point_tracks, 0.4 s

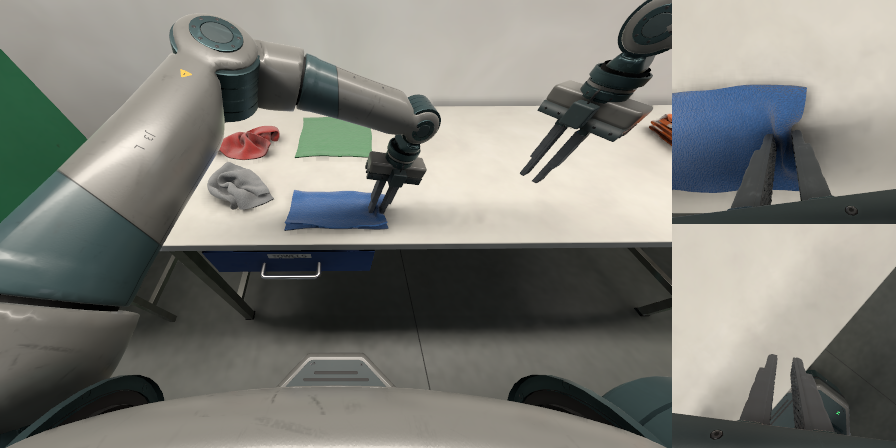R 447 -115 506, 0 61 79, 50 68 -53, 18. L 116 -45 635, -15 60 78, 99 9 13, 21. Base. Head 0 52. Camera 1290, 0 -61 -79
0: (578.1, 120.0, 0.412)
1: (524.9, 167.3, 0.516)
2: (541.2, 176.7, 0.496)
10: (390.7, 174.4, 0.541)
11: (382.9, 207.8, 0.638)
12: (368.9, 206.3, 0.633)
base: (0.000, 0.000, 0.000)
head: (0.000, 0.907)

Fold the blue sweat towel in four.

0: (578.0, 119.9, 0.412)
1: (524.8, 167.2, 0.517)
2: (541.1, 176.6, 0.496)
10: (389.0, 176.1, 0.545)
11: (378.7, 209.0, 0.641)
12: (367.7, 207.6, 0.636)
